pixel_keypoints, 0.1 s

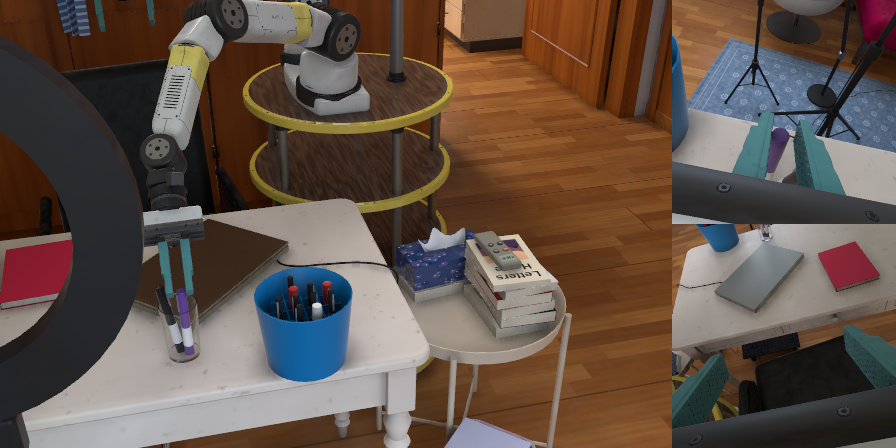R -522 -504 1992, 21 91 -36, -97 16 -17, 110. L -270 110 1373, 19 89 -42, -98 13 -17, 22. Camera 1651, -3 -87 -49

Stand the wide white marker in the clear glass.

R286144500318193500265203500 L336494500
